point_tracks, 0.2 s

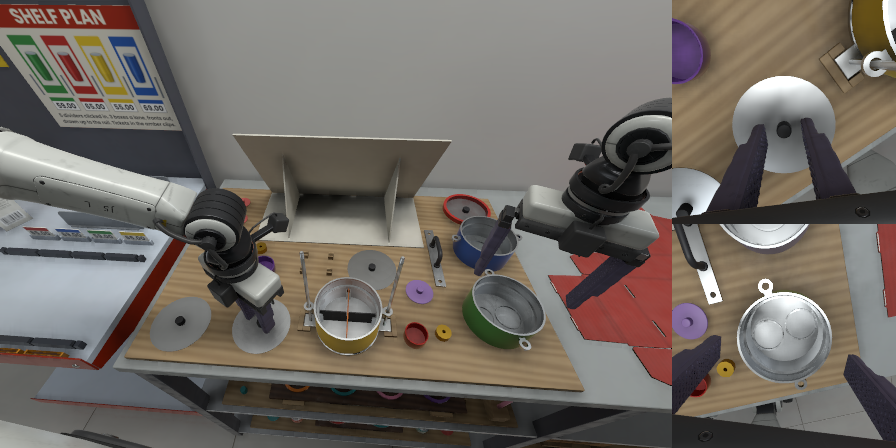R 313 96 454, 0 71 71, 89 32 -32, 128. L -145 178 519, 0 71 71, 83 39 -40, 36. Base. Head 13 45. Camera 530, 0 -71 -71
0: (567.4, 231.3, 0.369)
1: (476.7, 264.8, 0.477)
2: (576.4, 299.2, 0.431)
10: (243.1, 281.9, 0.434)
11: (269.0, 325.3, 0.508)
12: (247.9, 309.6, 0.530)
base: (0.000, 0.000, 0.000)
head: (0.220, 0.785)

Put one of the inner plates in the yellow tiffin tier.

0: (567.4, 231.3, 0.369)
1: (476.6, 264.7, 0.477)
2: (576.3, 299.1, 0.431)
10: (244.1, 284.6, 0.439)
11: (269.8, 327.0, 0.513)
12: (248.8, 311.4, 0.535)
